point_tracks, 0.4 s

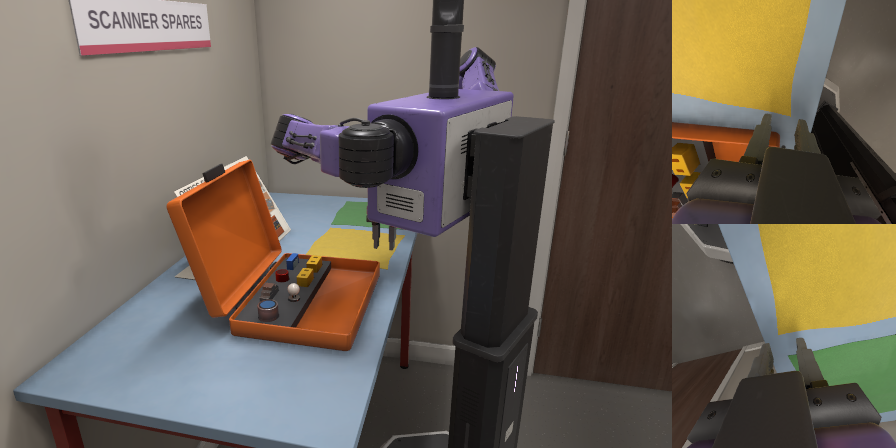R 223 -28 1659, 3 93 36, -95 -9 31, 35. L 141 59 1442, 2 93 36, 94 10 -31, 35. Base. Camera 1453, -2 -93 -36
0: (402.0, 180.4, 1.616)
1: (409.3, 215.5, 1.650)
2: (393.2, 214.1, 1.668)
10: (383.7, 204.4, 1.399)
11: (392.5, 244.2, 1.433)
12: (374.1, 242.2, 1.451)
base: (0.000, 0.000, 0.000)

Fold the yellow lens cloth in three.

0: (401.7, 188.3, 1.621)
1: (409.0, 223.1, 1.656)
2: (392.9, 221.5, 1.673)
10: (384.6, 213.2, 1.406)
11: (393.3, 252.6, 1.440)
12: (375.0, 250.5, 1.457)
